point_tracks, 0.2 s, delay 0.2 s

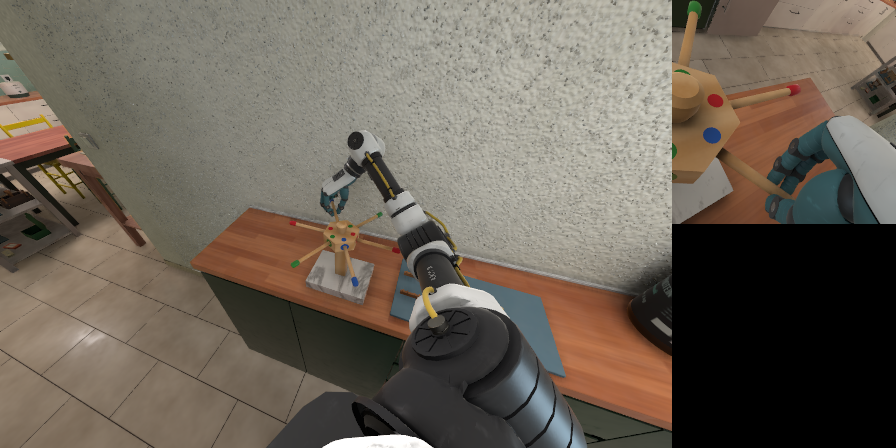R -3 -43 733, 0 76 65, -98 13 -16, 5, tips 15 37 124, 23 57 125, 7 57 125, -10 43 56, -22 42 51. Base. Head -44 40. Camera 659, 0 -76 -65
0: (334.1, 177.1, 0.655)
1: (337.8, 209.3, 0.735)
2: (330.3, 210.3, 0.731)
3: (0.015, 0.037, 0.124)
4: (0.023, 0.057, 0.125)
5: (0.007, 0.057, 0.125)
6: (-0.010, 0.043, 0.056)
7: (-0.022, 0.042, 0.051)
base: (0.000, 0.000, 0.000)
head: (-0.768, 0.700)

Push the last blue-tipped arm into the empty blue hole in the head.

0: (334.9, 178.4, 0.641)
1: (337.7, 210.3, 0.724)
2: (331.6, 211.1, 0.721)
3: (0.017, 0.052, 0.119)
4: (0.022, 0.050, 0.123)
5: (0.006, 0.048, 0.121)
6: (-0.010, 0.043, 0.055)
7: (-0.021, 0.041, 0.051)
